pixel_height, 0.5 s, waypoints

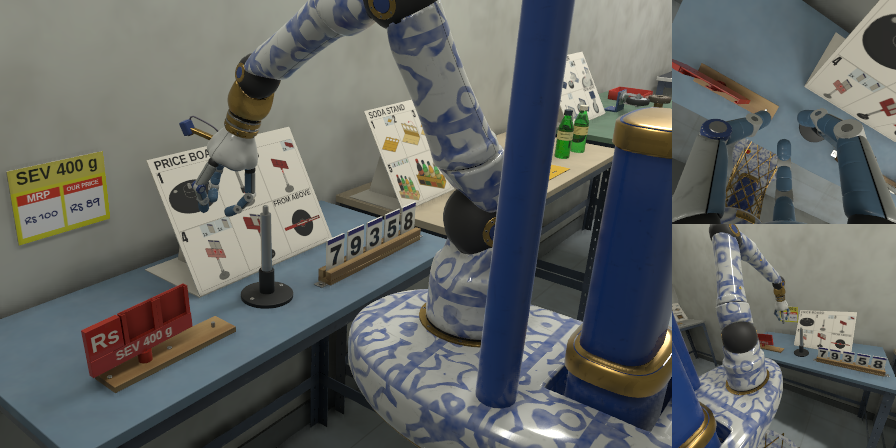R -207 419 1141, -33 94 12, 62 13 78, 36, tips 0 -26 147, 23 13 147, -23 13 147. Base. Camera 664, 1 37 93, 100 -2 0

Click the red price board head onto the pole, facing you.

R178223232515414501501t500500500i500500500m500501500 B500500500
